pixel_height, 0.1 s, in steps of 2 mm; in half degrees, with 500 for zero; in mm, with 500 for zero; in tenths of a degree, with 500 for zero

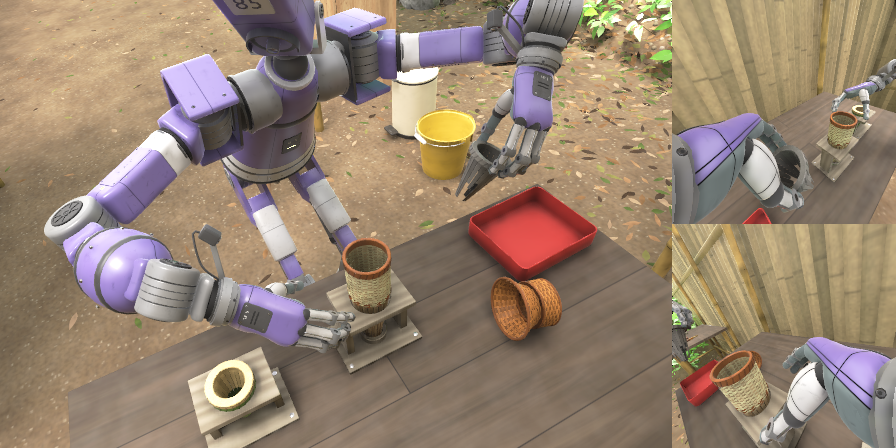R -81 568 400, 51 65 56, 74 0 -67, 88, tips 16 -5 125, 21 98 125, 4 98 125, -13 99 122. L 205 462 598, -45 89 -3, -6 0 100, 67, tips 15 -6 124, 21 -88 125, 4 -89 125, -13 -83 122. Base. Camera 1537, -7 71 70, 99 10 0

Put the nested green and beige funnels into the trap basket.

R303312484487493511501t500500500i500500500m500500500r500500500 L505158521500500513485t501463493i499521498m501513498r500503499 B500500500
